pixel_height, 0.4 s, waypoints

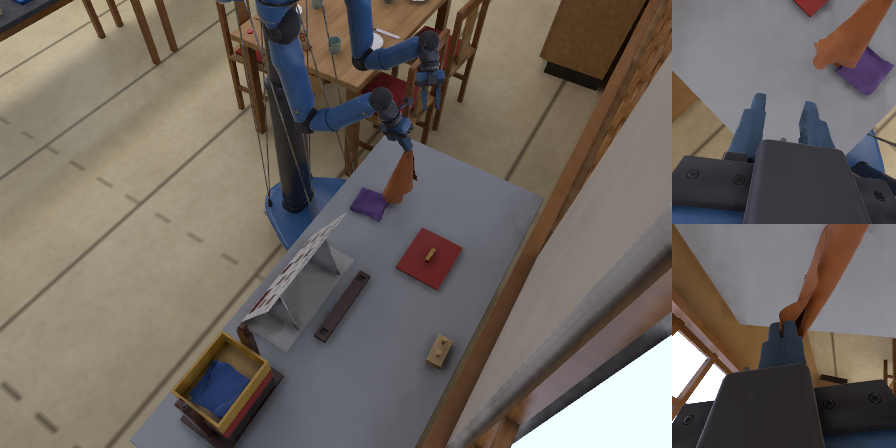R 246 1209 1183, 48 88 -6, -70 42 58, 2. L 347 1198 1375, 10 80 -59, -99 8 -7, 36. Base. Camera 1531, 0 82 58, 100 0 0

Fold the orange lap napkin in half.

R409141340490501500499 L430109307480509504500 B500500500
